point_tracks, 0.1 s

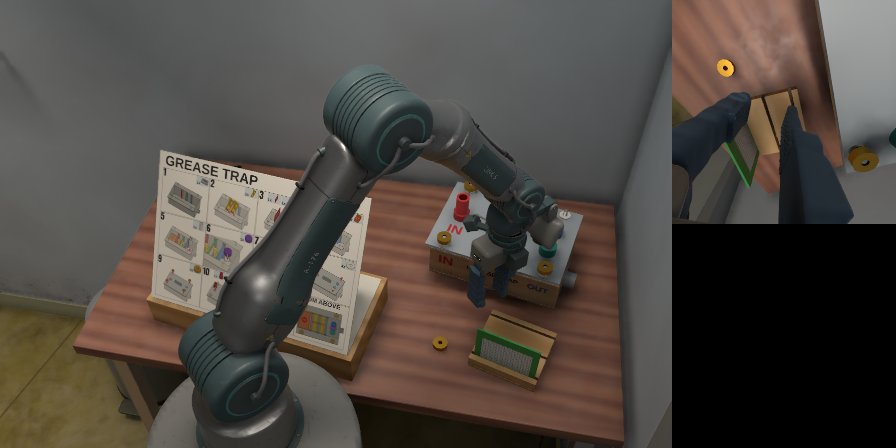R 302 121 1355, 5 69 72, 87 -39 31, 38. Base. Camera 1197, -6 -69 -72
0: (503.7, 244.4, 1.269)
1: (483.8, 294.1, 1.346)
2: (508.7, 281.1, 1.364)
base: (0.000, 0.000, 0.000)

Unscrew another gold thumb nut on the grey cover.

0: (532.8, 228.2, 1.255)
1: (508.6, 274.9, 1.340)
2: (539.5, 270.5, 1.342)
